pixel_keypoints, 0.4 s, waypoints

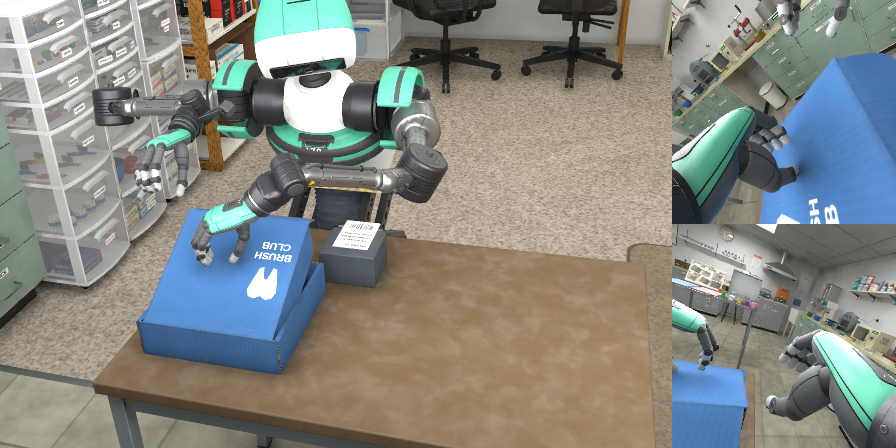R -334 -72 1571, 4 98 -17, -54 -12 -83, 50, tips 15 14 125, 21 79 125, 4 80 125, -13 79 121, -28 81 110. L -215 59 1483, -16 86 48, 99 15 5, 30, tips 15 -24 124, 21 -69 125, 4 -69 125, -12 -70 121, -28 -72 109. Base. Camera 926, -5 -87 -49

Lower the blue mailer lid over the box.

R365349494375440507354434500t500500500i500500500r500500500l500500500 L392465503400551503371545503t501502501i500499500m500500500l500500500 B500500500
